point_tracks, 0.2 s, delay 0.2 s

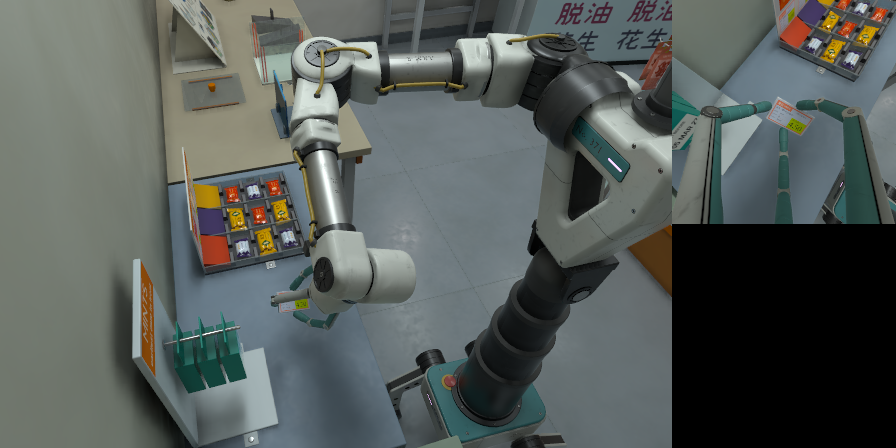R -90 149 901, -54 26 80, 83 -1 56, 44, tips 0 -28 199, 25 14 199, -25 14 199. Camera 886, 1 -67 -74
0: (320.4, 291.6, 0.805)
1: (273.5, 302.0, 0.883)
2: (302.7, 298.5, 0.919)
3: (0.000, -0.028, 0.199)
4: (0.025, 0.014, 0.199)
5: (-0.025, 0.014, 0.199)

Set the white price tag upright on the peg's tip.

0: (346.0, 311.3, 0.762)
1: (282.2, 315.3, 0.813)
2: (299.3, 303.2, 0.852)
3: (0.000, -0.025, 0.198)
4: (0.020, 0.012, 0.198)
5: (-0.020, 0.012, 0.198)
